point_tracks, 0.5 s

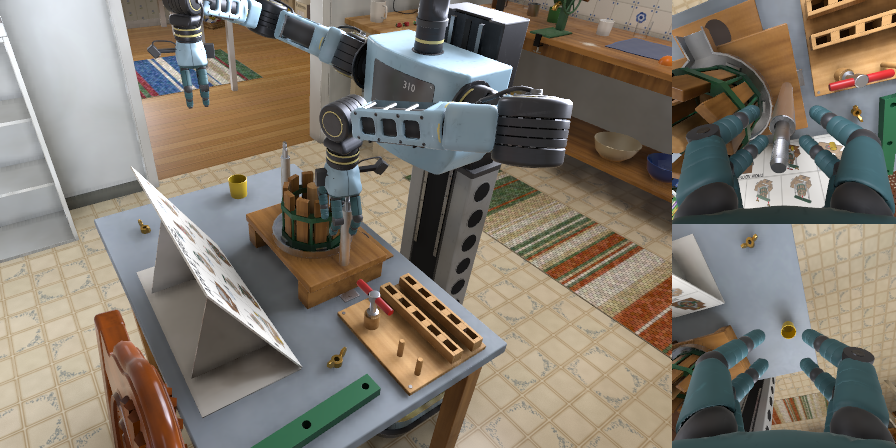R -336 -306 1151, -4 81 58, -32 -56 76, 38, tips 19 -27 131, 19 27 131, -19 26 131, -19 -26 131. L 4 -8 948, -6 78 62, 32 61 -73, 50, tips 19 34 131, 19 -33 131, -19 -26 130, -19 25 130. Base. Camera 734, 4 -81 -59
0: (188.7, 44.9, 1.081)
1: (196.9, 100.5, 1.129)
2: (194.5, 91.9, 1.173)
3: (0.019, -0.027, 0.131)
4: (0.019, 0.027, 0.131)
5: (-0.019, 0.026, 0.131)
6: (-0.019, -0.026, 0.131)
10: (340.7, 167.5, 0.874)
11: (342.8, 230.0, 0.923)
12: (331.3, 208.7, 0.974)
13: (0.019, 0.034, 0.131)
14: (0.019, -0.033, 0.131)
15: (-0.019, -0.026, 0.130)
16: (-0.019, 0.025, 0.130)
base: (0.000, 0.000, 0.000)

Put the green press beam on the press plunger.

4: (0.019, 0.026, 0.131)
6: (-0.019, -0.027, 0.131)
10: (340.7, 165.0, 0.870)
11: (343.3, 228.8, 0.917)
12: (330.9, 205.7, 0.973)
13: (0.019, 0.036, 0.131)
14: (0.019, -0.037, 0.131)
15: (-0.019, -0.035, 0.131)
16: (-0.019, 0.035, 0.131)
